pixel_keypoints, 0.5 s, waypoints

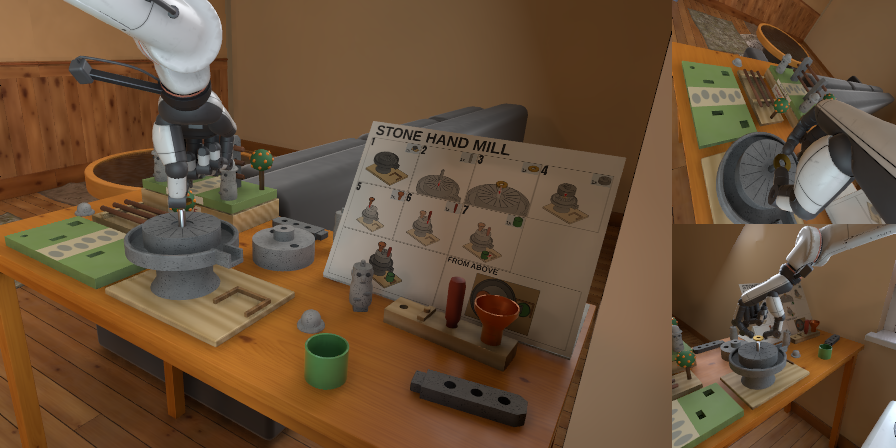R -241 -34 790, -8 93 37, -13 -37 92, 12, tips 24 42 155, 25 88 157, 9 63 95, -14 59 85, -30 58 77. Camera 414, 5 -93 -35

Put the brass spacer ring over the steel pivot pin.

R344362505346478512348470498t501504499i500497499m500500500r500500500l500500500
